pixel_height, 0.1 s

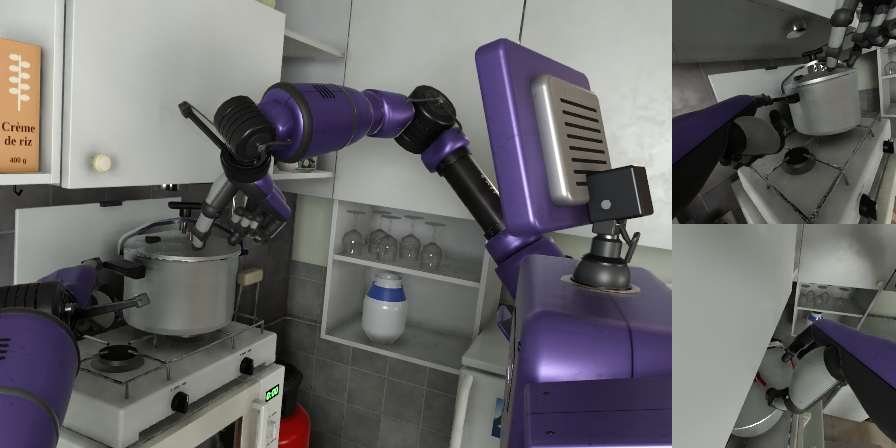R -230 241 1205, -45 85 27, 52 1 85, 47, tips 31 34 217, 28 139 219, 11 76 117, -17 71 105, -37 71 94. L -392 417 1029, 13 78 62, 49 49 -72, 0, tips 56 -145 148, 47 -246 175, 10 -71 111, -17 -66 103, -38 -66 96. Camera 478, 1 15 99, 100 -10 0

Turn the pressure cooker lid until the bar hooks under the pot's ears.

R215246219498499500504t495495501i498497500m500501496r499501496l500501497 L108339058499503502500t500500500i509502501m500500500r500500500l500500500
